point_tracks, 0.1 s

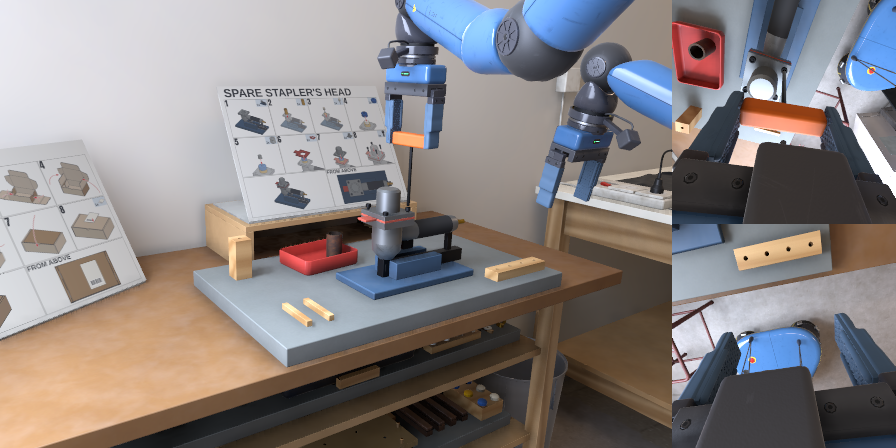R 401 -50 1025, -13 90 42, 84 -13 53, 94. L 130 -146 1001, -2 96 27, 66 22 -72, 75. Base. Camera 419, 2 -96 -27
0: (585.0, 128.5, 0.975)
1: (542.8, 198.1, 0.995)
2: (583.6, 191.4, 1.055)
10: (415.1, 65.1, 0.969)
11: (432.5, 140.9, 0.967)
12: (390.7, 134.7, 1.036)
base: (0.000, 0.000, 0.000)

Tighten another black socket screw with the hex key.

0: (584.9, 128.5, 0.975)
1: (542.8, 198.1, 0.995)
2: (583.6, 191.4, 1.055)
10: (414.9, 65.4, 0.970)
11: (436.0, 139.5, 0.986)
12: (387.3, 136.4, 1.018)
